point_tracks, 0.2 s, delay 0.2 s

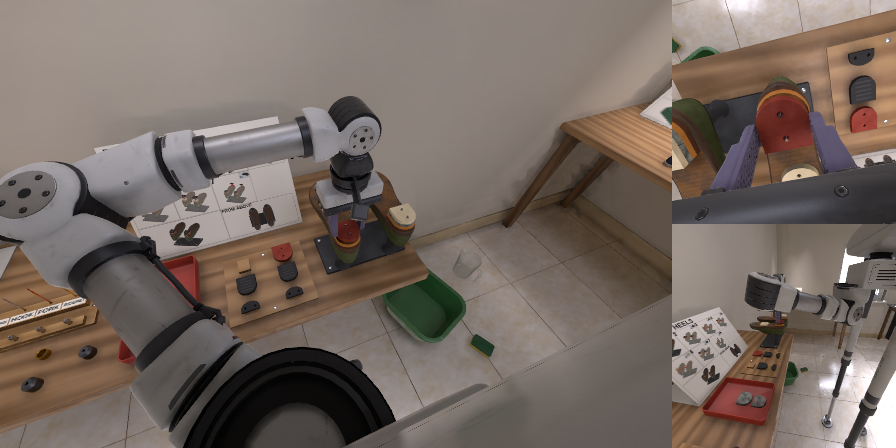R 24 5 547, 0 65 76, -94 27 -23, 49. Base. Camera 608, 0 -65 -76
0: (348.9, 181.1, 0.456)
1: (361.5, 220.9, 0.555)
2: (331.0, 229.8, 0.539)
base: (0.000, 0.000, 0.000)

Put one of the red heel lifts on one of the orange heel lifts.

0: (348.6, 185.2, 0.463)
1: (359.8, 224.2, 0.562)
2: (332.4, 232.3, 0.547)
